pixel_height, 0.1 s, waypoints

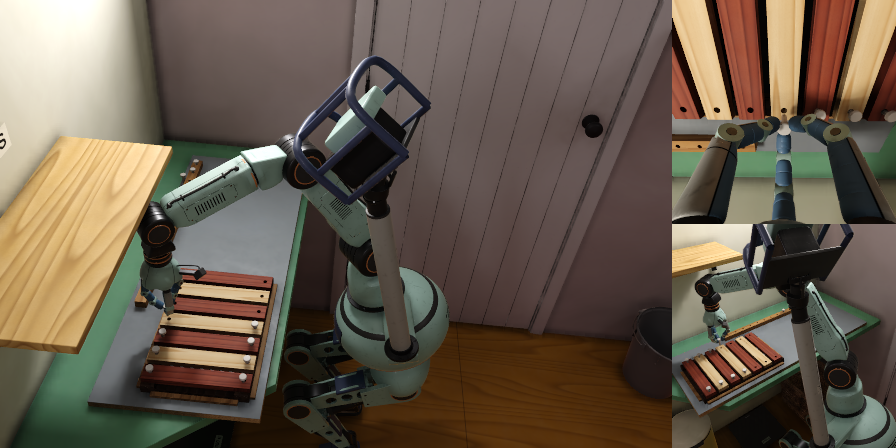R -326 1158 1023, 0 100 0, -55 0 -83, 11, tips 0 -14 146, 13 7 146, -11 6 146. Base. Camera 1262, 4 65 76, 100 -6 0

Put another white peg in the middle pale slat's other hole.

R165303105500500500489t500509496i489493494m511493494 B500500500
